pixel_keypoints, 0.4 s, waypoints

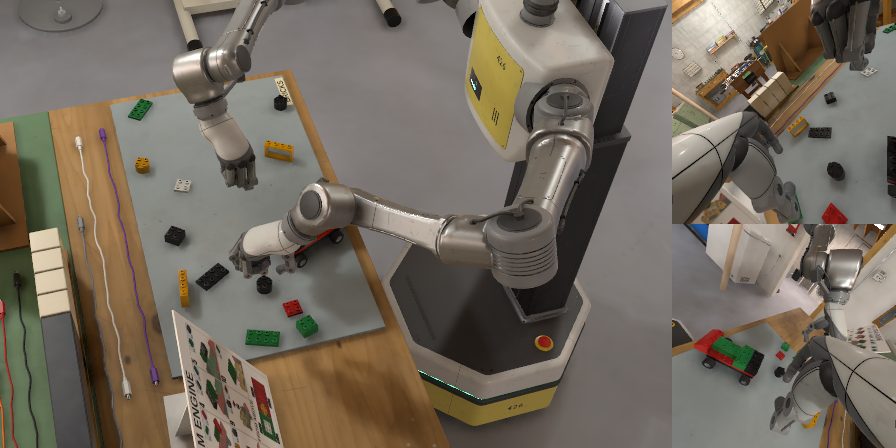R -190 -87 1829, -4 64 77, 56 65 -52, 12, tips 16 31 122, 18 71 123, 7 47 80, -11 43 71. L -135 86 1731, -4 64 76, 100 2 4, 28, tips 15 -19 122, 17 -81 124, 7 -47 80, -11 -44 71. Base. Camera 1518, 4 -65 -76

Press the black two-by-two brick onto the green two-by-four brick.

R368399518372451520371474515t499494500i500506500m500500499r500500500 L462559516471610519451623511t500496500i500504500m500500500r500500500 B500500500
